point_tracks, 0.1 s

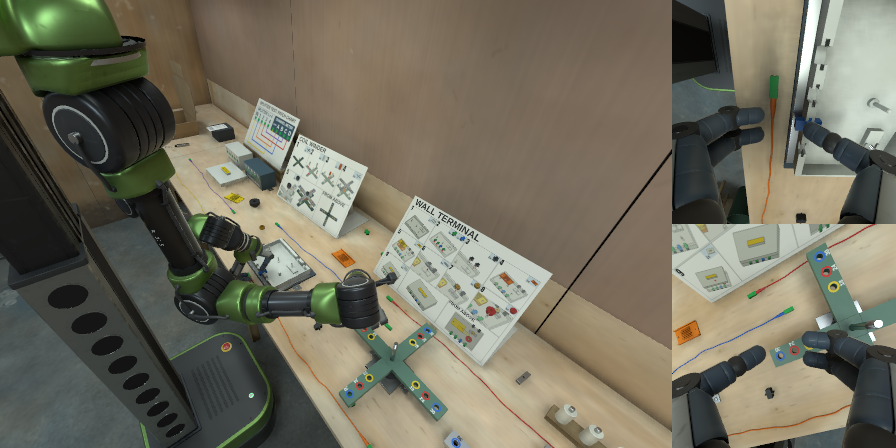R 95 208 766, 35 52 78, 32 72 -62, 35, tips 0 -27 129, 12 26 131, -12 26 131. L -268 169 1003, 1 78 63, 80 -39 46, 37, tips 0 27 129, 12 -27 131, -12 -27 131. Base. Camera 780, 2 -79 -61
0: (359.2, 288.3, 0.672)
1: (368.4, 295.5, 0.783)
2: (377.0, 314.9, 0.749)
3: (0.000, -0.027, 0.129)
4: (0.012, 0.026, 0.131)
5: (-0.012, 0.026, 0.131)
10: (247.1, 247.7, 0.928)
11: (262.0, 269.9, 1.017)
12: (246.1, 278.0, 0.990)
13: (0.000, 0.027, 0.129)
14: (0.012, -0.027, 0.131)
15: (-0.012, -0.027, 0.131)
base: (0.000, 0.000, 0.000)

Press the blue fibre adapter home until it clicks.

0: (359.3, 288.1, 0.672)
1: (368.4, 295.4, 0.783)
2: (377.1, 314.8, 0.749)
10: (247.4, 245.1, 0.921)
11: (261.8, 268.0, 1.010)
12: (245.5, 275.9, 0.983)
13: (0.000, 0.028, 0.132)
15: (-0.012, -0.028, 0.131)
